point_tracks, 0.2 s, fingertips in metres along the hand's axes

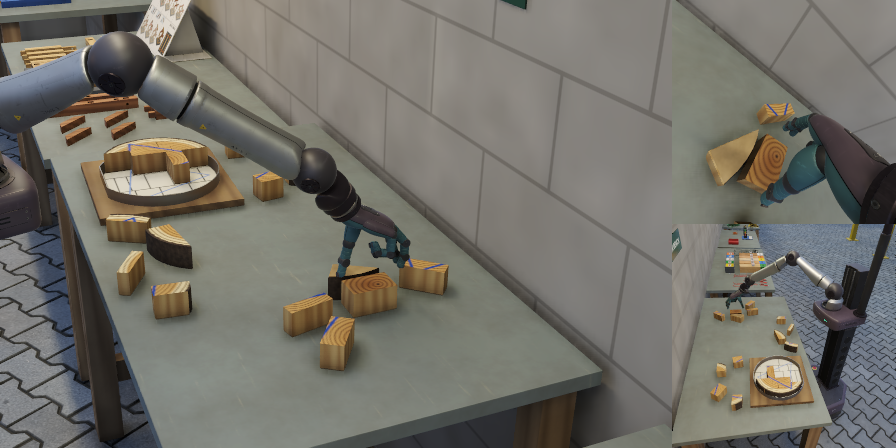R 62 73 1696, 0 90 44, 92 -17 35, 96, tips 15 -10 124, 24 104 125, 6 103 125, -10 40 66, -21 39 60. Base. Camera 892, 1 -90 -44
0: (370.6, 203.0, 1.644)
1: (339.8, 269.6, 1.676)
2: (398.4, 257.8, 1.716)
3 thumb: (0.015, -0.010, 0.124)
4 index: (0.024, 0.104, 0.125)
5 middle: (0.006, 0.103, 0.125)
6 ring: (-0.010, 0.040, 0.066)
7 little: (-0.021, 0.039, 0.060)
base: (0.000, 0.000, 0.000)

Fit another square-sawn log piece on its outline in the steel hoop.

0: (370.1, 202.8, 1.645)
1: (339.3, 269.4, 1.677)
2: (397.9, 257.6, 1.717)
6 ring: (-0.010, 0.040, 0.065)
7 little: (-0.021, 0.039, 0.059)
